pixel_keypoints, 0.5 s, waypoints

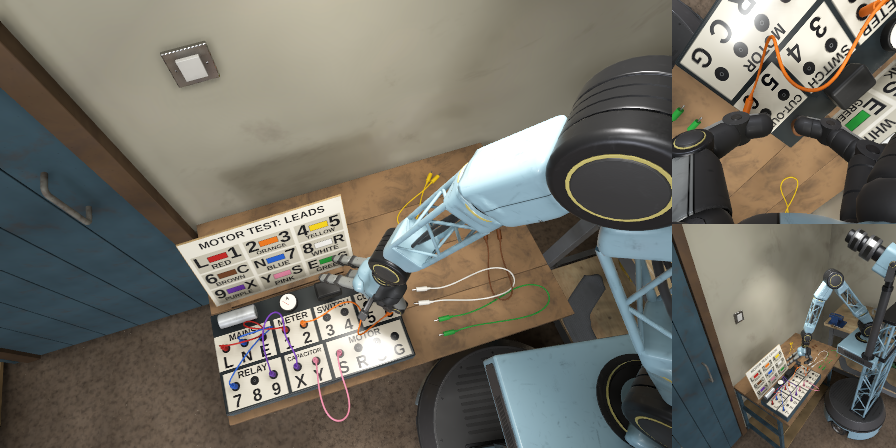R 89 181 1032, -9 43 90, -84 -51 17, 22, tips 0 -24 158, 30 124 157, 0 21 160, -30 125 157. Camera 1172, -6 -42 -91

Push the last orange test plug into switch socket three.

R549605508555621513538604515t500500500i500500500m500500500r500500500
